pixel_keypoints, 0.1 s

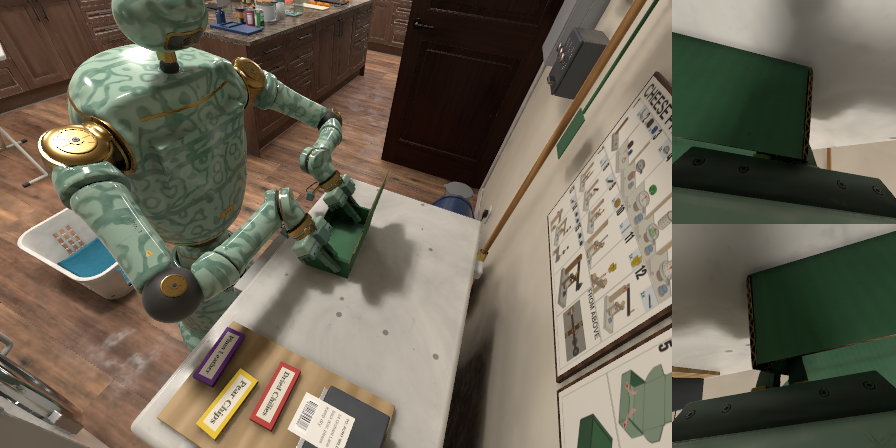R 2 104 781, 62 70 35, 36 -65 67, 11. L 67 -25 934, 60 72 36, 35 -64 69, 17. Base. Camera 656, 7 -71 -70

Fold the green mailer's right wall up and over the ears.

R470518513498572517501562510 L498446508523483510518497504 B500500500
